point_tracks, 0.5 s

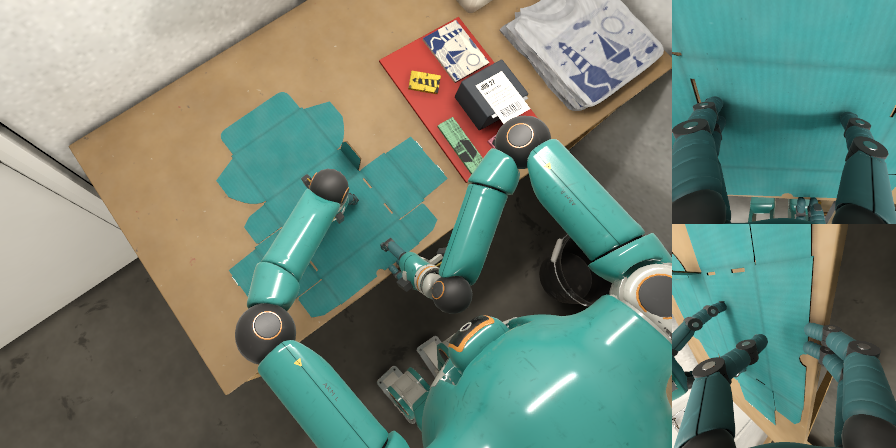R 125 73 1098, -37 -23 90, 50 76 40, 40, tips 0 -27 146, 12 30 147, -12 29 147. L -14 -11 1135, -1 24 97, 79 -60 15, 126, tips 0 74 146, 12 -74 147, -12 -75 146. Base. Camera 1112, 0 -25 -97
0: (418.1, 272.6, 0.990)
1: (384.2, 245.5, 1.086)
2: (396.3, 265.0, 1.110)
3: (0.000, -0.027, 0.146)
4: (0.012, 0.030, 0.147)
5: (-0.012, 0.029, 0.147)
10: (328.6, 203.9, 1.018)
11: (353.2, 199.6, 1.146)
12: (304.0, 237.0, 1.123)
13: (0.000, 0.074, 0.146)
14: (0.012, -0.074, 0.147)
15: (-0.012, -0.075, 0.146)
base: (0.000, 0.000, 0.000)

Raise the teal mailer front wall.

0: (413.3, 267.1, 0.997)
1: (381.3, 242.2, 1.094)
2: (390.6, 257.4, 1.114)
4: (0.012, 0.027, 0.148)
5: (-0.012, 0.023, 0.147)
10: (327.8, 207.0, 1.037)
11: (352.2, 203.2, 1.165)
12: (303.8, 240.1, 1.142)
14: (0.012, -0.072, 0.148)
15: (-0.012, -0.074, 0.146)
